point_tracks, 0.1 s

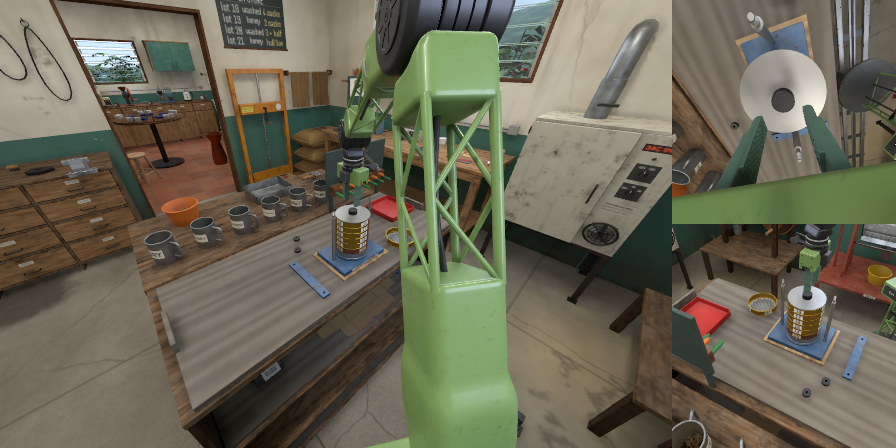R 56 -78 878, 0 84 54, 63 42 -65, 48. Base. Head -10 33. Camera 681, 0 -84 -55
0: (351.5, 170.2, 0.813)
1: (344.2, 198.3, 0.901)
2: (356.6, 205.1, 0.856)
base: (0.000, 0.000, 0.000)
head: (-0.176, 0.576)

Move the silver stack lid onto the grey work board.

0: (353.1, 172.5, 0.823)
1: (345.6, 200.3, 0.909)
2: (358.3, 206.9, 0.866)
